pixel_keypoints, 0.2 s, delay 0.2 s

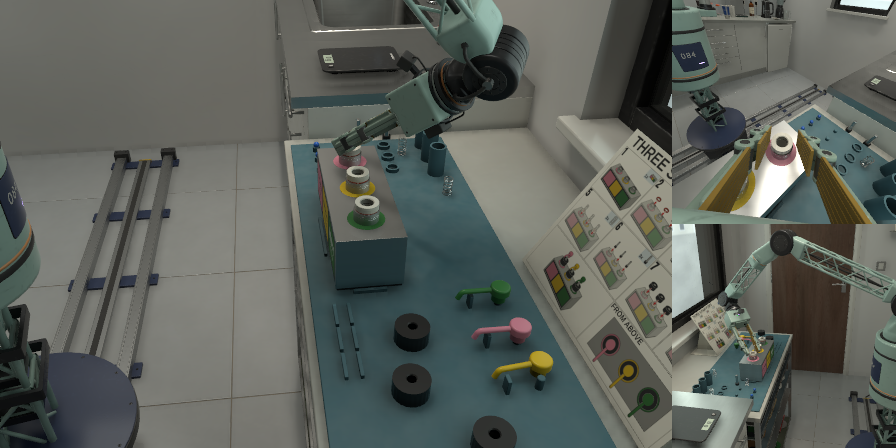R 35 -166 1169, -61 23 76, 63 -44 64, 51. Base. Camera 716, 0 -81 -58

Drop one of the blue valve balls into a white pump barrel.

R530287548495342560513336541 B500500500
